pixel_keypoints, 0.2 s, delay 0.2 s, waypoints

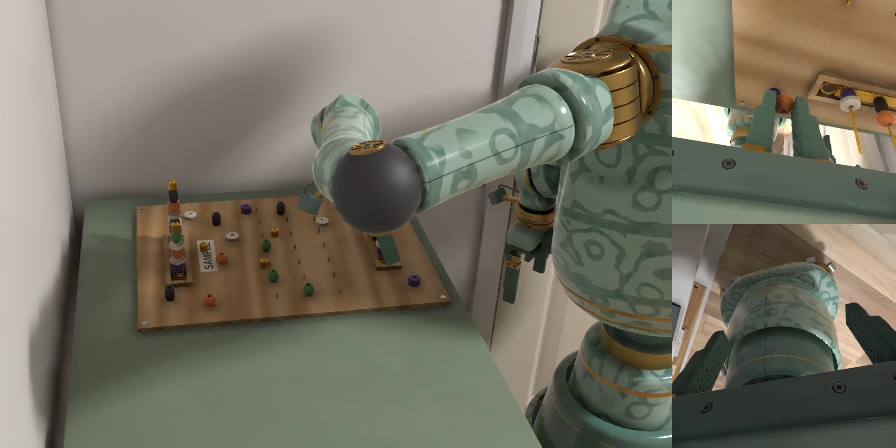R 332 99 1578, -3 86 50, 59 -39 71, 110. L 76 38 1289, 30 79 54, -19 -51 84, 16. Base. Camera 1583, 3 -86 -50

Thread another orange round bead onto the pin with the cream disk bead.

R696494500 L521363524543461517546470528 B500500500
